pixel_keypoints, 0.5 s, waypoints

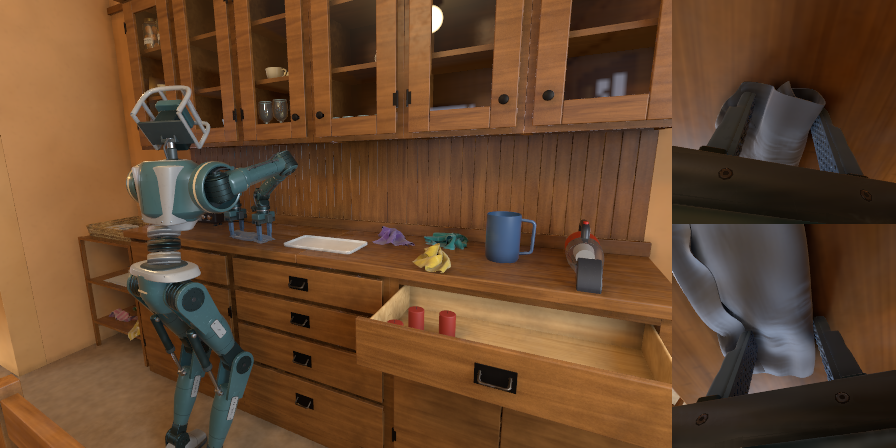R -343 64 1766, 3 98 19, 56 -17 81, 52. L -506 47 1878, 4 98 20, 56 -18 81, 52. Base. Camera 599, -3 -98 -20

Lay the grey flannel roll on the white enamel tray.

R427483500424520504433517497 L399478500405511497397514504 B500500500
